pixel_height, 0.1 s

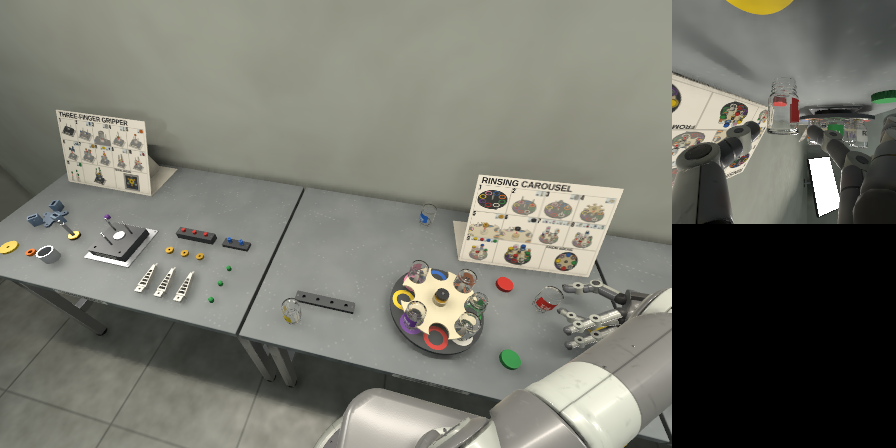R 663 767 391, -72 50 49, -57 -2 -82, 64, tips 0 -45 176, 30 125 157, 0 42 178, -30 125 157. Base. Camera 855, 0 75 67, 100 0 0

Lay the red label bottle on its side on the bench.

R557300069500501500492t500505500i500500500m500495500r500500500 B500500500
